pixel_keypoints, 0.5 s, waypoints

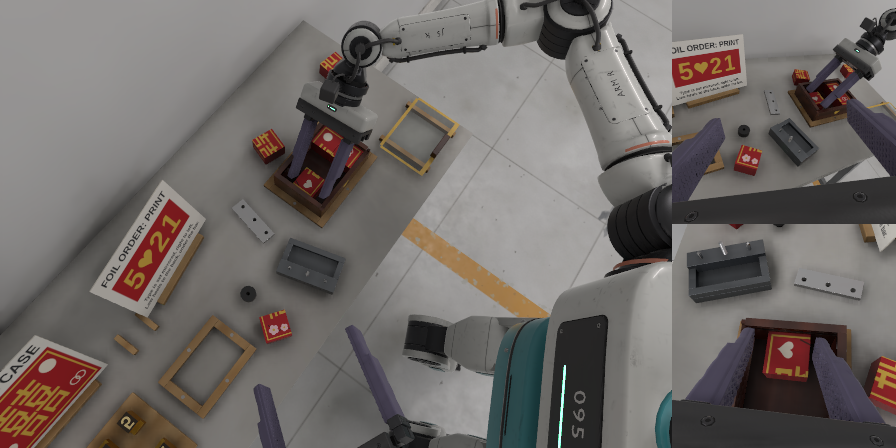R -48 -80 868, -35 78 52, -81 -53 25, 62. L -33 175 573, -33 -66 67, 82 -56 -15, 128. Camera 859, 9 -30 -95

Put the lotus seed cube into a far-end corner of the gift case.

R506359496501462496466429497 L506856500
